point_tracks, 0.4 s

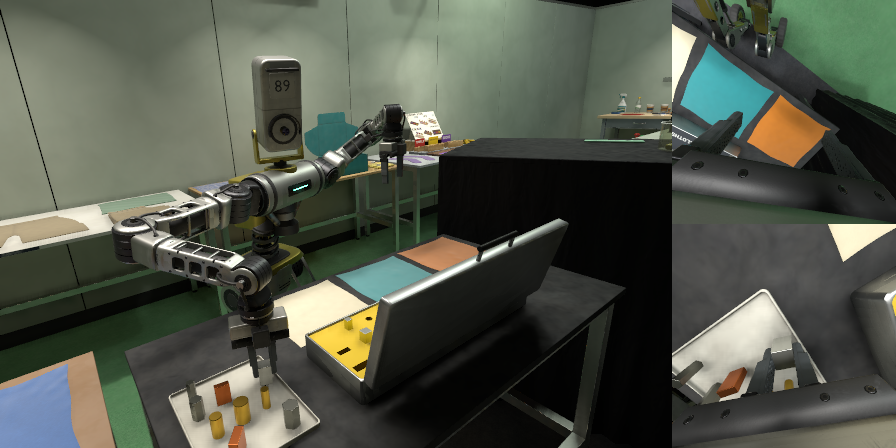R -147 295 807, 6 95 31, 95 -14 26, 25. L 196 -164 1358, 6 95 31, 53 -29 80, 110. Base. Camera 557, -6 -95 -31
0: (256.5, 315.6, 0.770)
1: (252.3, 369.7, 0.801)
2: (274.4, 364.4, 0.812)
10: (391.4, 140.3, 1.321)
11: (399.3, 172.0, 1.410)
12: (383.7, 179.4, 1.306)
base: (0.000, 0.000, 0.000)

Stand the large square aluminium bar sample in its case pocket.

0: (252.8, 290.0, 0.753)
1: (250.2, 346.0, 0.784)
2: (269.9, 341.6, 0.794)
